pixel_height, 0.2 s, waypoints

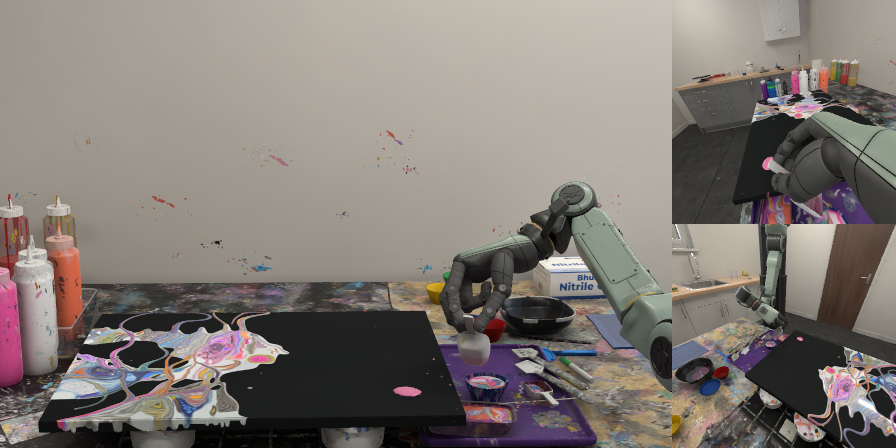R 209 500 1407, -27 73 -63, -93 -2 37, 10, tips 19 41 148, 31 70 150, 8 71 150, -14 51 67. Camera 672, 0 24 97, 100 0 0

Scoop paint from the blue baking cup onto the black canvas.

R478324157500500500490t501508498i499496499m499496498r500499501
